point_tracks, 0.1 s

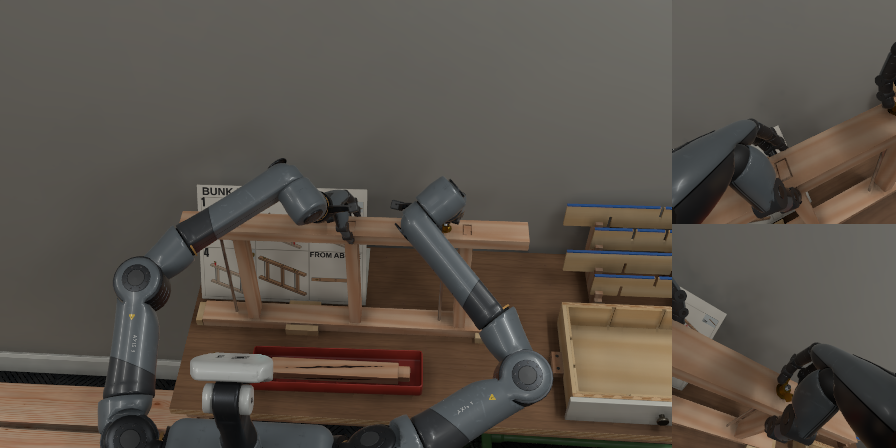R 222 9 1770, 5 68 73, 30 -71 64, 29, tips 17 13 123, 26 74 125, 6 44 75, -13 40 67. L 32 9 1817, 36 66 66, -10 73 -68, 51, tips 17 -18 124, 27 -86 125, 6 -85 125, -14 -43 56. Base. Camera 1692, -5 -68 -73
0: (442.7, 186.9, 1.682)
1: (437.6, 235.6, 1.755)
2: (442.6, 219.0, 1.786)
3: (0.017, 0.013, 0.123)
4: (0.026, 0.074, 0.125)
5: (0.006, 0.044, 0.075)
6: (-0.013, 0.040, 0.067)
10: (329.8, 188.8, 1.738)
11: (348.5, 239.1, 1.793)
12: (351.3, 215.2, 1.841)
13: (0.017, -0.018, 0.124)
14: (0.027, -0.086, 0.125)
15: (0.006, -0.085, 0.125)
16: (-0.014, -0.043, 0.056)
base: (0.000, 0.000, 0.000)

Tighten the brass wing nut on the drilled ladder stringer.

0: (451.1, 186.8, 1.682)
1: (445.6, 236.0, 1.754)
2: (450.7, 218.5, 1.787)
4: (0.027, 0.081, 0.125)
5: (0.006, 0.044, 0.074)
10: (329.8, 188.7, 1.738)
11: (348.8, 236.5, 1.798)
12: (351.0, 217.6, 1.836)
13: (0.020, -0.050, 0.115)
14: (0.030, -0.070, 0.124)
15: (0.003, -0.068, 0.121)
16: (-0.013, -0.042, 0.056)
base: (0.000, 0.000, 0.001)
